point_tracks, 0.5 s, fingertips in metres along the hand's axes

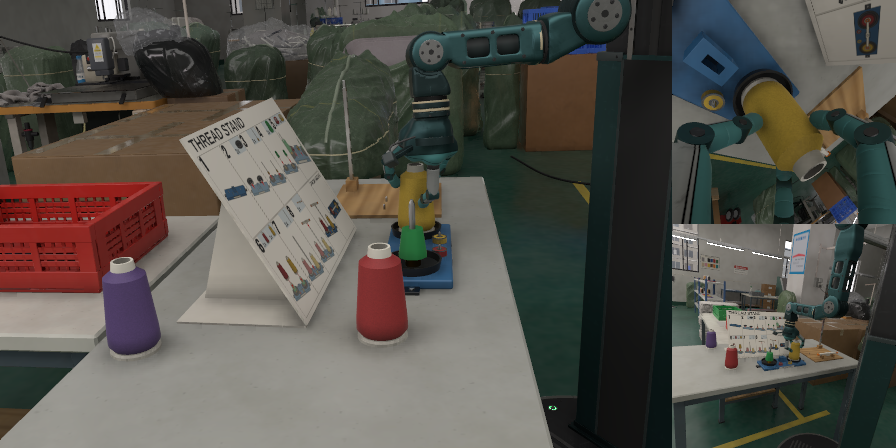R 146 -66 1171, -6 65 76, -20 -75 63, 57, tips 0 -34 152, 33 19 152, -32 19 152. Base. Camera 1145, -6 -95 -30
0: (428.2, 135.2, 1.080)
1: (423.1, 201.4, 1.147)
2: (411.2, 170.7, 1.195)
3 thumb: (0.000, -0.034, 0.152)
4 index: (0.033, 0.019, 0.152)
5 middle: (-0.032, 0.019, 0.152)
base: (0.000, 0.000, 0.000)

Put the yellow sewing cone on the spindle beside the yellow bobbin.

0: (428.1, 134.9, 1.079)
1: (423.5, 202.6, 1.144)
2: (410.5, 168.9, 1.197)
3 thumb: (0.000, -0.038, 0.152)
4 index: (0.037, 0.021, 0.152)
5 middle: (-0.036, 0.021, 0.153)
